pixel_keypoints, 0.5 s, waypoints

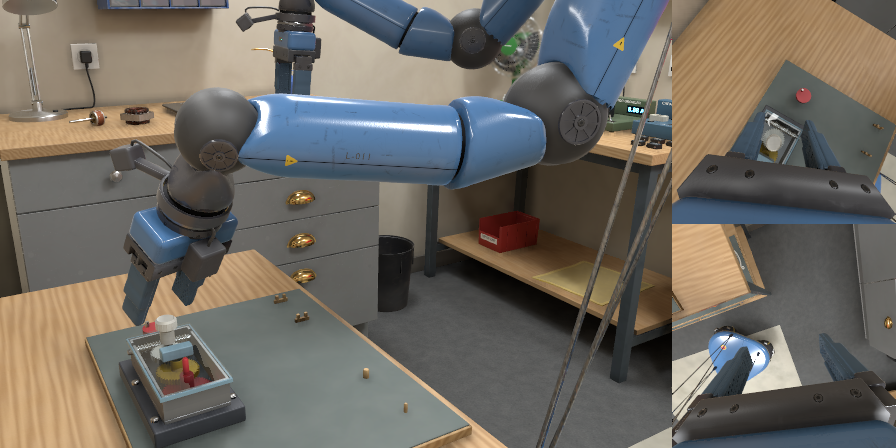R -82 -222 1178, -8 95 31, -36 -32 88, 94. L -188 80 698, -38 72 58, 64 -24 73, 52. Base. Camera 400, -1 -95 -31

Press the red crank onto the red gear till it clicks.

R458213500 L339479609347586589295616595
